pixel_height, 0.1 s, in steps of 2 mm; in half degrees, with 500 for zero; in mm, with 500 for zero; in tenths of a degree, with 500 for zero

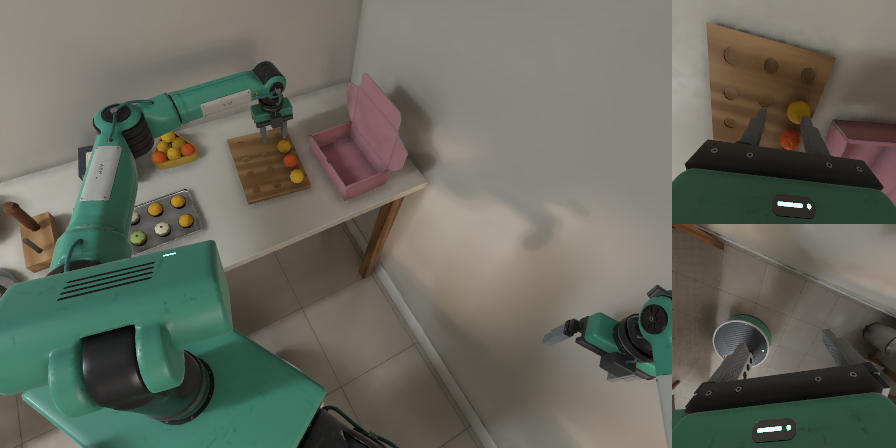R 505 662 135, 0 100 0, 87 0 -50, 110. L -117 865 820, 1 100 0, 91 -1 42, 51. Base. Camera 1785, 7 86 51, 100 -9 0

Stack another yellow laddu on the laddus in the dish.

R580356561500500500500 L282135458501500500500 B500500500
